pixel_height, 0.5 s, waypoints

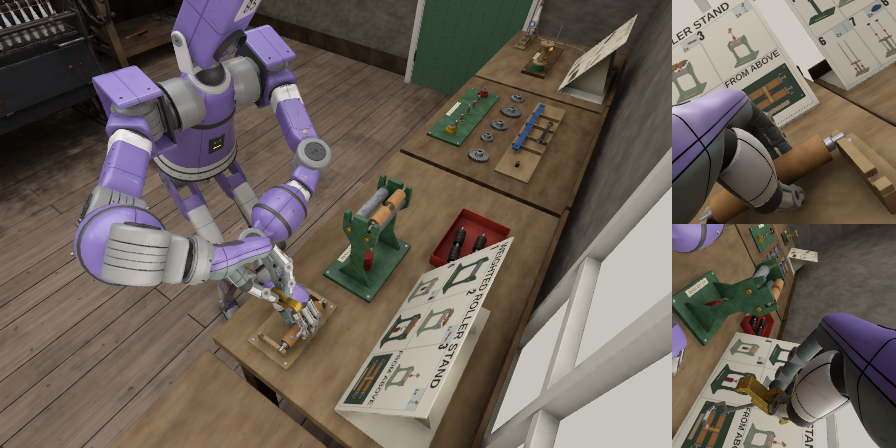R -81 520 332, 53 82 -22, 57 -15 81, 4, tips 15 36 125, 22 54 126, 4 56 125, -12 49 122. L -64 800 408, 23 92 -31, -72 38 58, 32, tips 15 -23 125, 21 -71 126, 4 -70 125, -13 -71 122. Base. Camera 835, 2 73 68, 100 -3 0

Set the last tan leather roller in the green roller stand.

R276289316500500500496t502509497i498492496m500497499r500500500 L297327035500500500475t500491500i500509500m500507500r500509500
